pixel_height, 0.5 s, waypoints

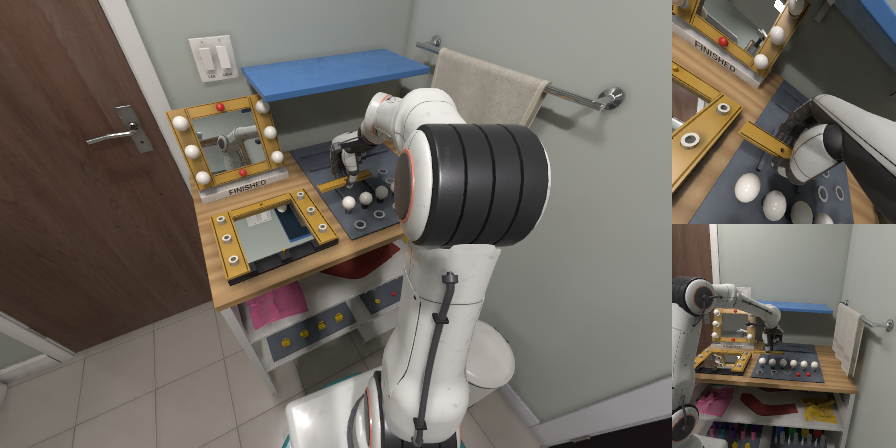R 29 507 707, -1 100 4, -45 -4 89, 28, tips 21 42 176, 34 91 178, 9 91 177, -14 58 82, -30 59 74. Base. Head -20 45. Camera 584, 0 71 71, 100 0 0

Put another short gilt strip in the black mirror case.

R320191099499501497486t502522493i498490497m500489496r500502497l500501499 B500500500 E500500
